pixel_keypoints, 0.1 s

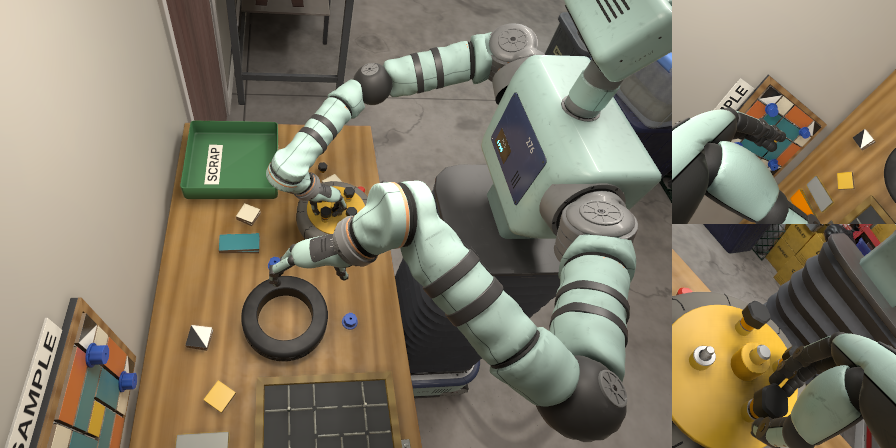R -25 -32 1097, -9 55 83, 99 -5 14, 30, tips 13 18 104, 21 60 106, 5 60 105. L -38 77 656, -9 55 83, 99 -1 11, 81, tips 13 10 103, 20 -89 104, 5 -89 105. Base. Camera 1898, 9 -56 -83

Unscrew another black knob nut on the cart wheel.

R493433501478473507500484494t500499500i500501500m500500500 L478510501507574501440576501 B500500500
